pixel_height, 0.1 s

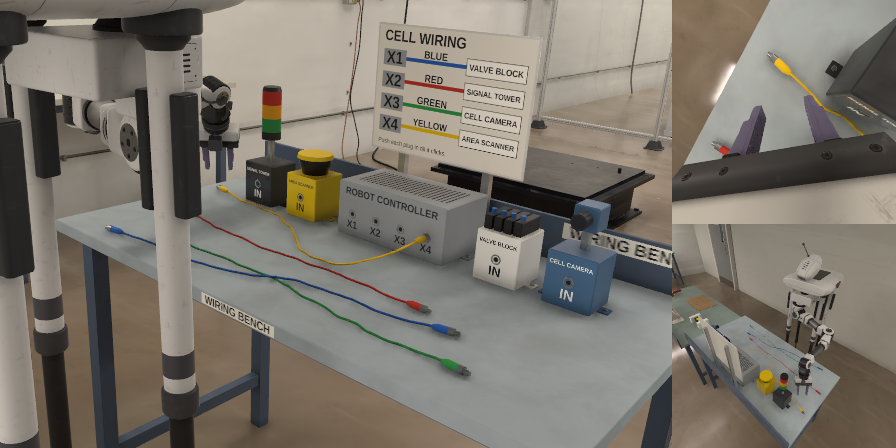R -284 487 1845, -1 91 42, 100 -1 4, 49. Base. Camera 584, 2 33 94, 100 -5 0

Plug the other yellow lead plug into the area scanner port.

R218164084501495500500 B500500500
